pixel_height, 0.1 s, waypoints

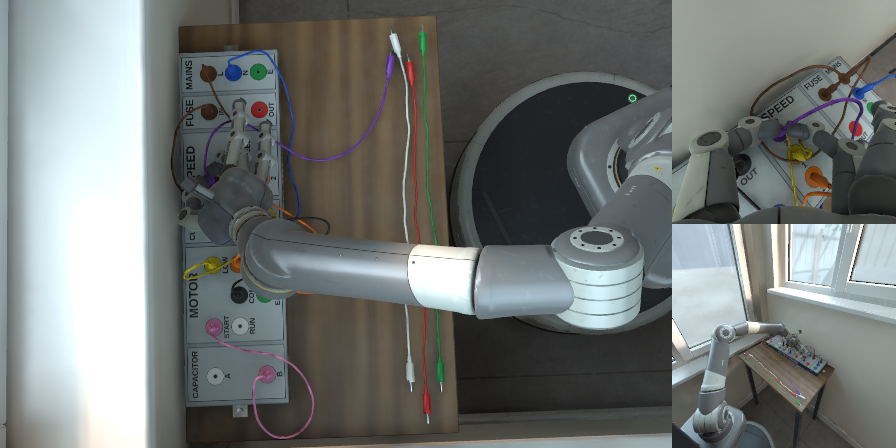R -219 1305 231, -46 71 53, 64 -15 76, 4, tips 0 -16 158, 30 115 164, 0 11 159, -30 114 166. Base. Camera 1373, -1 99 12, 100 1 0

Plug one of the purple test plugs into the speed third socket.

R206174058501500500496t500522485i500494503m500469477r500494503 B500500501
